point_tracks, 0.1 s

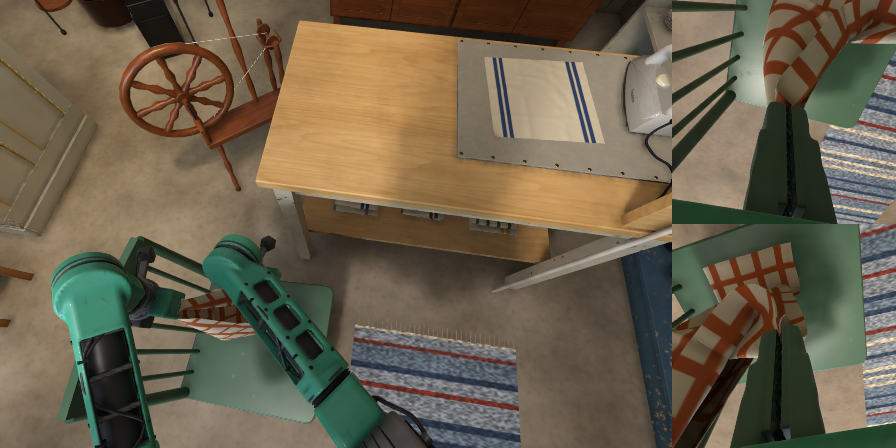R -177 155 764, 0 36 93, 99 14 -5, 2. L -335 175 654, 0 36 93, 99 14 -5, 2. Base. Camera 1564, 0 -36 -93
0: (250.4, 276.3, 0.652)
1: (258.4, 285.5, 0.764)
2: (267.1, 286.8, 0.763)
10: (142.3, 298.7, 0.542)
11: (180.1, 307.4, 0.653)
12: (170.2, 305.9, 0.654)
base: (0.000, 0.000, 0.000)

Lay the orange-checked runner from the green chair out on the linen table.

0: (248.3, 274.6, 0.636)
1: (257.2, 284.4, 0.748)
2: (265.3, 285.6, 0.747)
10: (136.2, 297.3, 0.525)
11: (175.6, 306.4, 0.636)
12: (166.2, 304.9, 0.637)
